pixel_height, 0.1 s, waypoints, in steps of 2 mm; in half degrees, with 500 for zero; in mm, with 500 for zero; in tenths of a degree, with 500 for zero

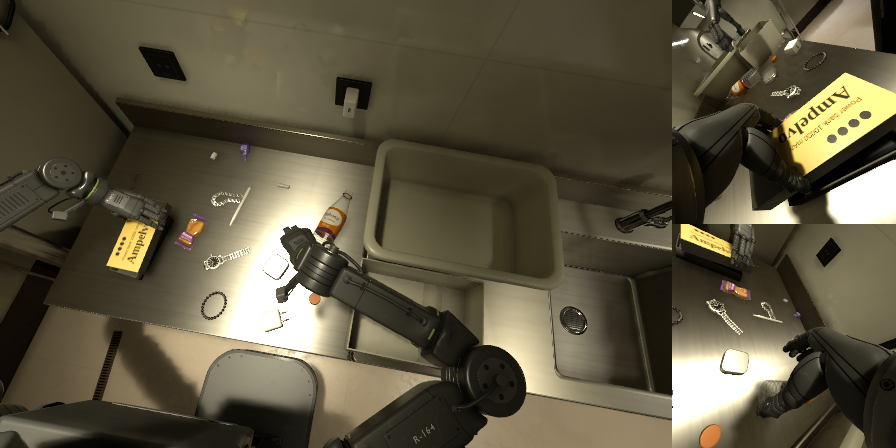R -59 695 207, 0 100 0, -51 0 86, 77, tips 13 -6 104, 17 84 106, 4 84 105, -10 85 102, -23 84 88. L -463 788 320, 1 100 -1, -98 1 21, 78, tips 13 5 104, 17 -86 105, 3 -84 106, -10 -83 102, -24 -87 86. Base. Camera 1666, 4 92 38, 100 -5 0

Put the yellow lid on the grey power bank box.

R295255485500500500501t500500500i500500500m500501500r500500500l500500500 L142227435498511501485t499485502i500508502m500504500r500503500l500500500 B500500500
